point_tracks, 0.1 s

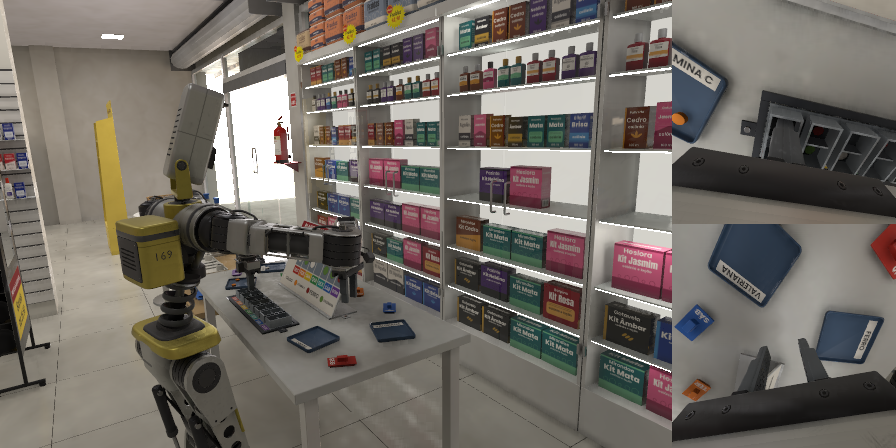R 39 214 1360, 5 98 20, -51 20 -84, 40. L -311 242 1684, 5 98 21, 49 15 -86, 0. Base. Camera 589, -5 -98 -20
0: (346.6, 256.0, 1.336)
1: (353.1, 291.6, 1.385)
2: (343.2, 298.3, 1.335)
10: (247.5, 257.6, 1.660)
11: (251.3, 289.7, 1.676)
12: (249.5, 288.2, 1.693)
base: (0.000, 0.000, 0.000)

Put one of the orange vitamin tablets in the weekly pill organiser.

0: (346.7, 255.9, 1.336)
1: (353.1, 291.6, 1.386)
2: (343.3, 298.2, 1.336)
10: (247.9, 257.9, 1.662)
11: (251.7, 290.0, 1.678)
12: (249.9, 288.5, 1.695)
